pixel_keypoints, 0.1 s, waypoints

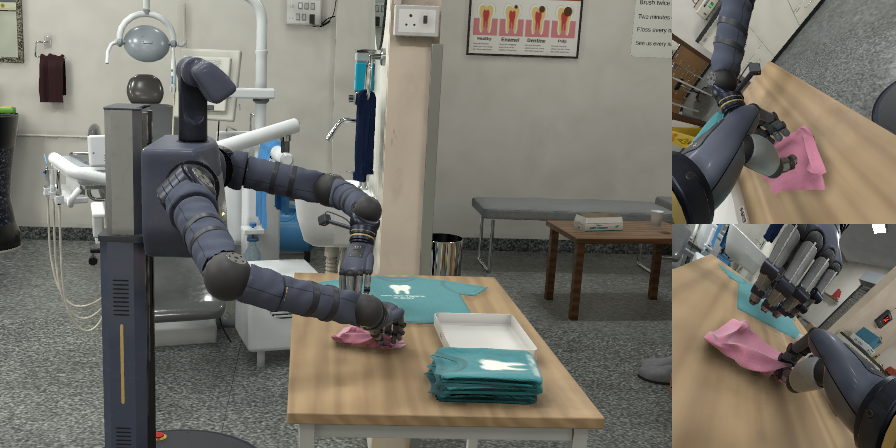R 106 266 2010, 13 77 62, 31 -62 72, 0, tips 15 43 122, 22 55 126, 5 53 125, -13 47 122, -27 49 110. L 31 181 2052, -2 96 26, 24 -25 94, 31, tips 15 -24 124, 21 -70 125, 4 -70 125, -12 -70 122, -28 -72 109. Base. Camera 705, 3 -98 -21

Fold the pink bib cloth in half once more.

R539614500t504529484i497479490m500490495r500501500l500502500 L529533516528602510527610512t500500500i500500500m500500500r500500500 B500500500
